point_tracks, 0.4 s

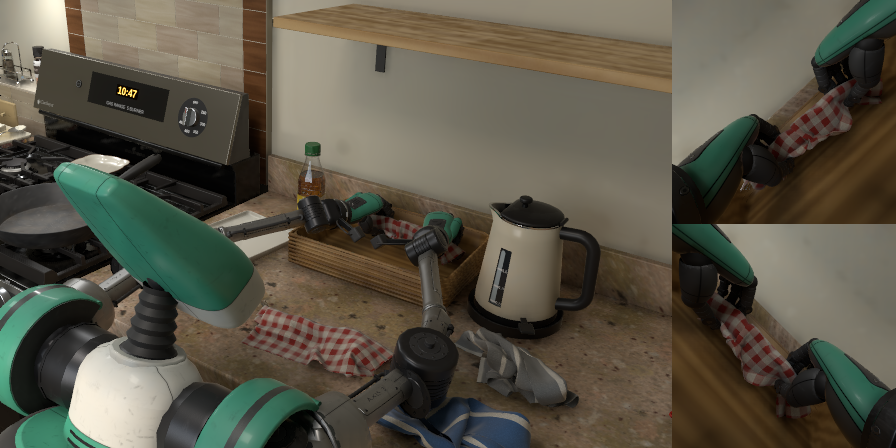R 224 45 1563, 24 47 85, 20 -88 44, 0, tips 16 42 123, 21 58 126, 4 55 124, -13 51 122, -27 54 109. L 108 11 1627, 40 52 75, -63 75 -19, 8, tips 17 -38 123, 21 -60 124, 4 -62 124, -13 -60 122, -27 -61 110. Base. Camera 1638, 4 -91 -42
0: (430.2, 217.1, 1.462)
1: (436.8, 247.5, 1.559)
2: (438.1, 239.4, 1.567)
3: (0.016, 0.042, 0.123)
4: (0.021, 0.058, 0.126)
5: (0.004, 0.055, 0.124)
6: (-0.013, 0.051, 0.122)
7: (-0.027, 0.054, 0.109)
10: (362.5, 198.8, 1.537)
11: (378.4, 232.4, 1.624)
12: (386.0, 223.2, 1.630)
13: (0.017, -0.038, 0.123)
14: (0.021, -0.060, 0.124)
15: (0.004, -0.062, 0.124)
16: (-0.013, -0.060, 0.122)
17: (-0.027, -0.061, 0.110)
base: (0.000, 0.000, 0.000)

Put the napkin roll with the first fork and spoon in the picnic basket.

0: (431.8, 218.0, 1.468)
1: (436.3, 252.4, 1.560)
2: (437.6, 244.6, 1.570)
3: (0.016, 0.046, 0.121)
4: (0.021, 0.052, 0.124)
5: (0.004, 0.054, 0.124)
6: (-0.013, 0.052, 0.122)
10: (364.0, 200.2, 1.544)
11: (378.7, 236.2, 1.627)
12: (384.3, 230.0, 1.632)
13: (0.017, -0.053, 0.117)
14: (0.021, -0.053, 0.122)
15: (0.004, -0.060, 0.123)
16: (-0.013, -0.059, 0.121)
